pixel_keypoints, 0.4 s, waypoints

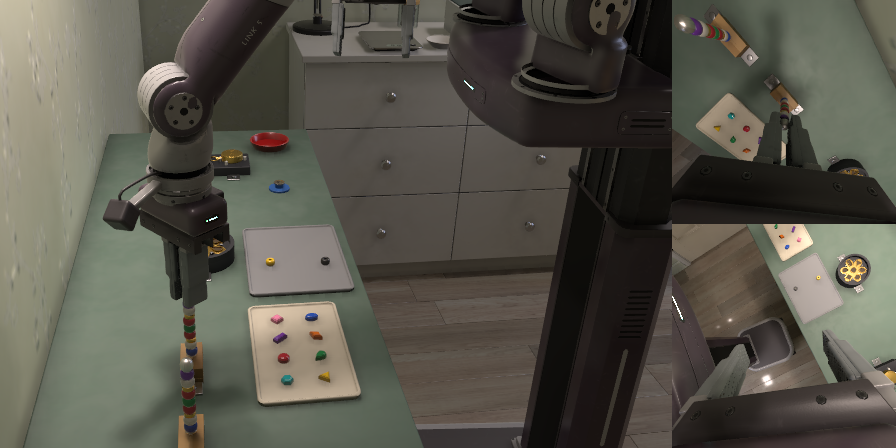R 54 -270 1165, -6 100 3, -99 -6 13, 94. L -168 75 865, -3 89 46, -75 -33 58, 12. Base. Camera 582, 3 -89 -46

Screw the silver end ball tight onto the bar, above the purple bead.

R539129500571238500498234500 L345454500343583508363610492 B500500500
